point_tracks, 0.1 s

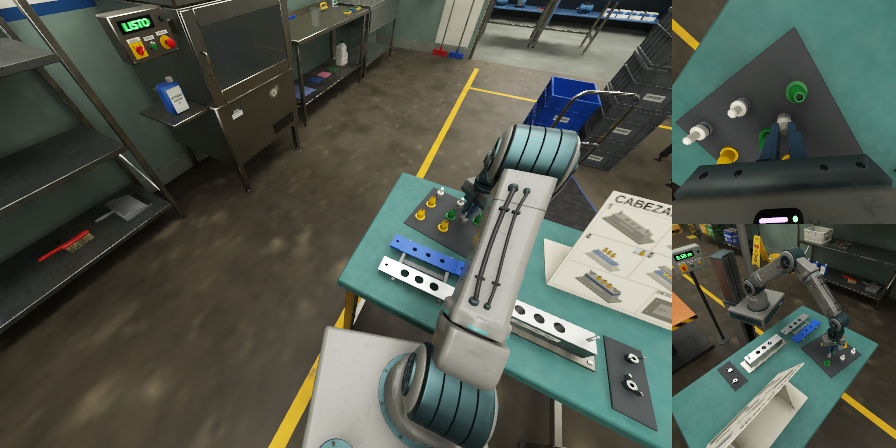R 466 -40 852, 0 62 78, 35 73 -58, 11. Base. Camera 688, 0 -63 -78
0: (482.8, 186.7, 0.758)
1: (463.7, 208.8, 0.860)
2: (469.6, 214.9, 0.843)
base: (0.000, 0.000, 0.000)

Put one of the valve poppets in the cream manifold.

0: (483.8, 185.1, 0.753)
1: (464.9, 208.0, 0.854)
2: (469.9, 213.2, 0.839)
